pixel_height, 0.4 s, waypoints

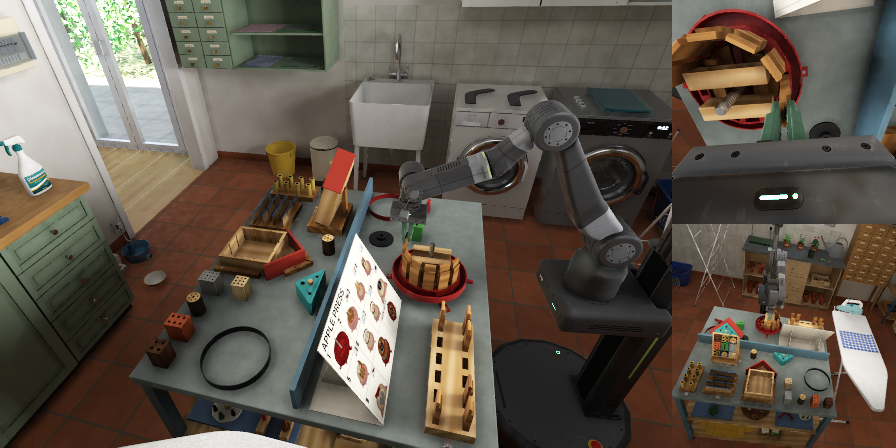R 200 791 997, 0 100 0, -97 0 25, 7. Base. Camera 979, -2 59 81, 100 4 0

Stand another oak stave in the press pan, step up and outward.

R406238180500500500493 B500501500
